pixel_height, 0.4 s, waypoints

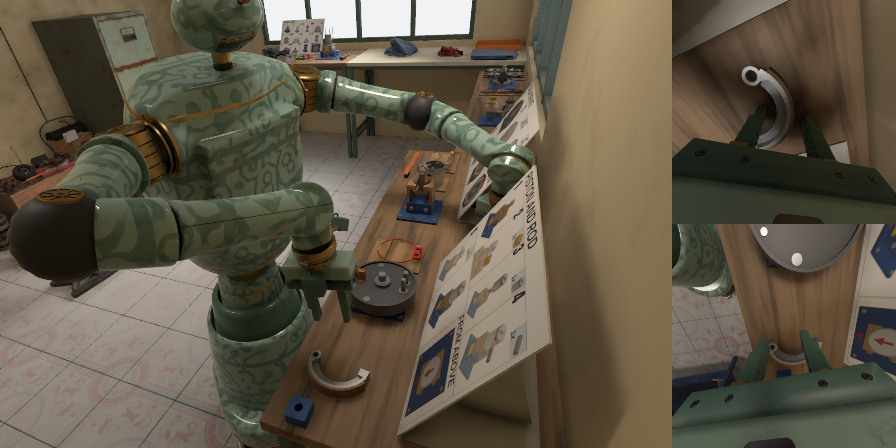R -47 493 478, 11 99 -4, 96 -11 -25, 44. L 333 566 726, 1 100 0, 57 -1 -82, 50. Base. Camera 582, -4 54 84, 100 8 0

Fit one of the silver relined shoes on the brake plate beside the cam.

R321335082498439509500 L496247016501500501500 B499500500
